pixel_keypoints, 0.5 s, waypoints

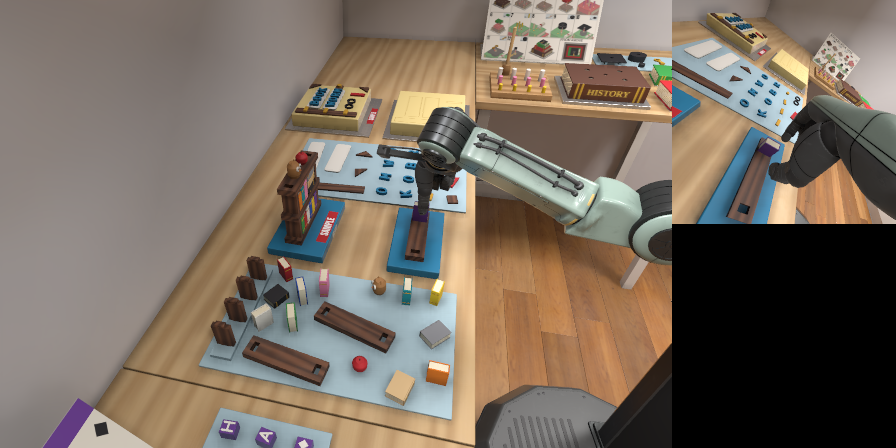R 192 -56 920, 0 72 69, 32 -65 69, 26, tips 20 24 148, 20 88 150, 8 52 89, -14 48 79. Camera 690, -3 -75 -66

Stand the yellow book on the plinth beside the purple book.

R632486358599559379606535381t500500500i500499500m500500501r500500500
